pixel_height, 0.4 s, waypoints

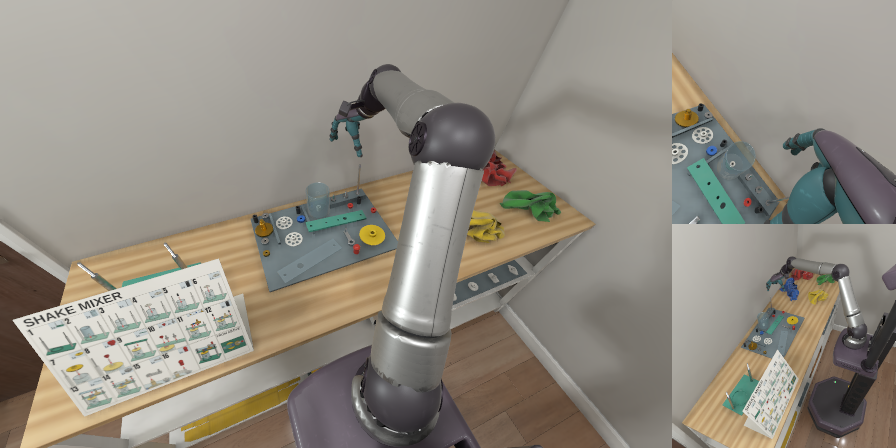R 31 467 725, 0 100 -1, -64 1 77, 96, tips 15 -12 123, 24 105 124, 6 106 125, -10 40 67, -21 39 60. Base. Camera 833, 0 75 66, 100 0 0

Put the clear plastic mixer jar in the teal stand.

R319167234501492500500t500500500i499500500m500500500r500500500l500500500
